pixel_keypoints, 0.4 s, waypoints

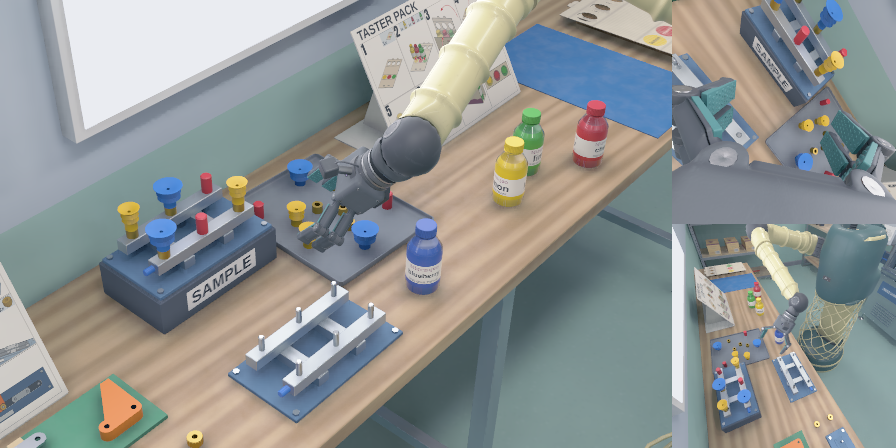R -34 -19 1652, -63 41 67, 12 -80 59, 112. Camera 1996, 0 -79 -61

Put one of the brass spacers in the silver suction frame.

R519383594476481590496407593
